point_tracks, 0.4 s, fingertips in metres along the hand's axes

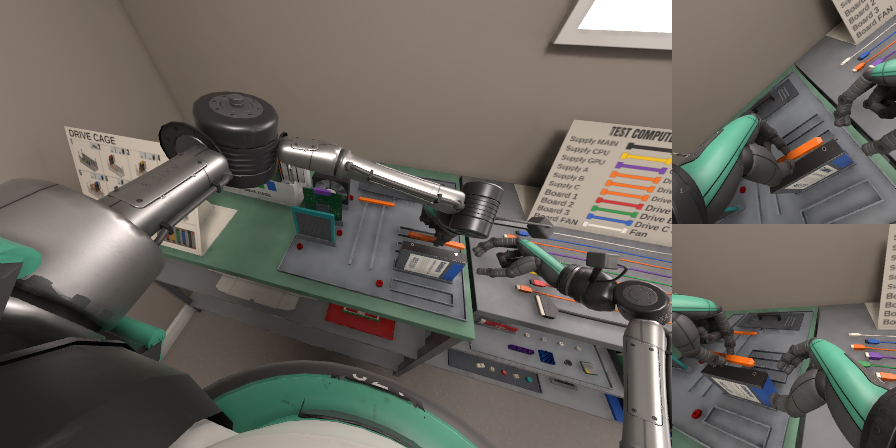R 338 85 519, -71 27 65, 28 -74 61, 36, tips 15 21 125, 24 72 126, 7 72 126, -10 40 66, -21 39 60. L 236 32 520, 0 64 77, -28 74 -62, 1, tips 15 -35 124, 16 -58 125, 6 -45 63, -10 -43 56, -22 -42 51. Base. Head 17 49. Camera 563, -1 -64 -77
0: (550.1, 249.9, 0.441)
1: (482.5, 270.3, 0.502)
2: (479.6, 249.8, 0.536)
3 thumb: (0.015, 0.021, 0.125)
4 index: (0.024, 0.072, 0.126)
5 middle: (0.007, 0.072, 0.126)
6 ring: (-0.010, 0.040, 0.066)
7 little: (-0.021, 0.039, 0.060)
10: (458.3, 199.6, 0.427)
11: (436.6, 240.4, 0.513)
12: (436.5, 233.4, 0.526)
13 thumb: (0.015, -0.035, 0.124)
14 index: (0.016, -0.058, 0.125)
15 middle: (0.006, -0.045, 0.063)
16 ring: (-0.010, -0.043, 0.056)
17 little: (-0.022, -0.042, 0.051)
base: (0.000, 0.000, 0.000)
head: (0.288, 0.849)

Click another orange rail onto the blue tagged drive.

0: (549.9, 249.6, 0.441)
1: (482.3, 270.1, 0.502)
2: (479.4, 249.5, 0.536)
10: (461.7, 201.3, 0.429)
11: (439.6, 241.6, 0.515)
12: (439.5, 234.9, 0.527)
13 thumb: (0.016, -0.045, 0.121)
14 index: (0.018, -0.048, 0.122)
16 ring: (-0.010, -0.042, 0.056)
17 little: (-0.021, -0.041, 0.051)
head: (0.287, 0.847)
